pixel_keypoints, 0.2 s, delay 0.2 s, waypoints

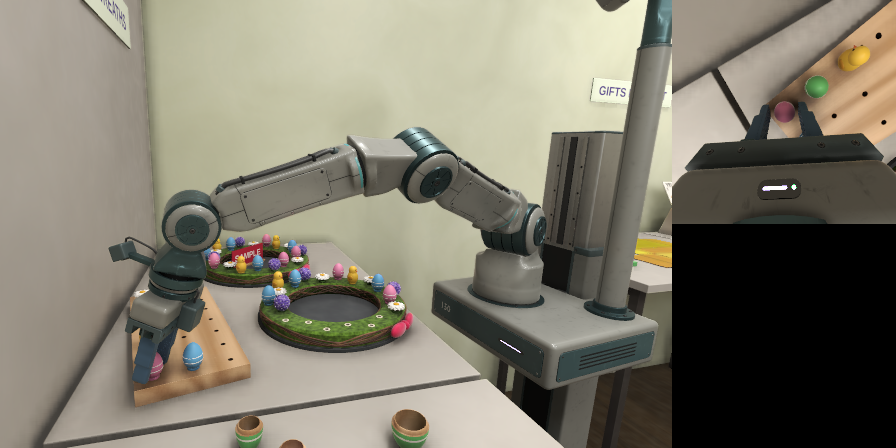R -265 201 554, -33 92 21, 10 -18 98, 40. Base. Camera 358, 3 -98 -19

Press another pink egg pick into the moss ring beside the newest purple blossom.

R337596501309716524323696480
